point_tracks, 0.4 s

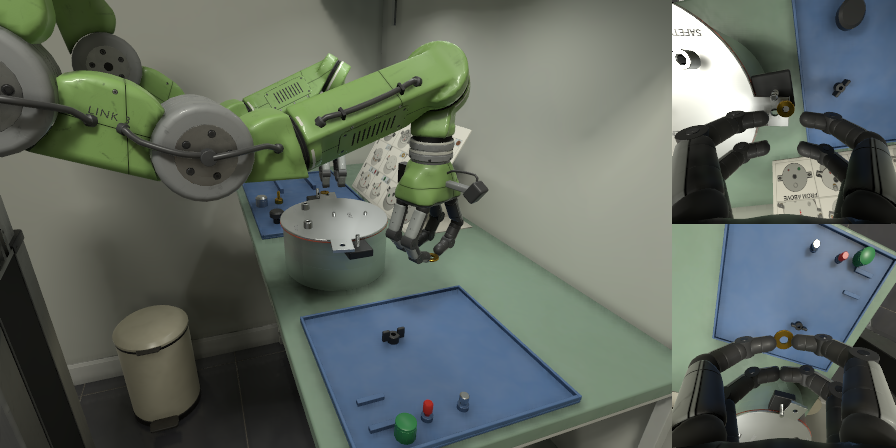R 132 46 630, 1 91 41, -78 26 -57, 14, tips 18 -15 130, 18 15 132, -18 2 128, -18 -12 129. L -10 -95 1007, 0 91 40, -12 -40 91, 30, tips 18 23 131, 18 -23 130, -18 -23 131, -18 23 131. Base. Camera 465, -1 -91 -41
0: (427.5, 178.2, 0.582)
1: (428.3, 250.0, 0.640)
2: (413.7, 256.8, 0.621)
3: (0.018, -0.015, 0.130)
4: (0.018, 0.015, 0.132)
5: (-0.018, 0.002, 0.128)
6: (-0.018, -0.012, 0.129)
10: (330.5, 135.2, 0.959)
11: (329.7, 181.1, 1.030)
12: (331.9, 187.6, 0.985)
13: (0.018, 0.023, 0.131)
14: (0.018, -0.023, 0.130)
15: (-0.018, -0.023, 0.131)
16: (-0.018, 0.023, 0.131)
base: (0.000, 0.000, 0.000)

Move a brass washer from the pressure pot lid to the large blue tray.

0: (427.6, 178.3, 0.582)
1: (425.5, 251.4, 0.636)
2: (416.7, 255.4, 0.625)
3: (0.018, -0.009, 0.127)
4: (0.018, 0.007, 0.127)
5: (-0.018, 0.000, 0.127)
6: (-0.018, -0.010, 0.128)
10: (330.2, 144.7, 0.968)
11: (329.8, 189.5, 1.039)
12: (332.0, 196.3, 0.994)
13: (0.019, 0.023, 0.131)
15: (-0.018, -0.022, 0.131)
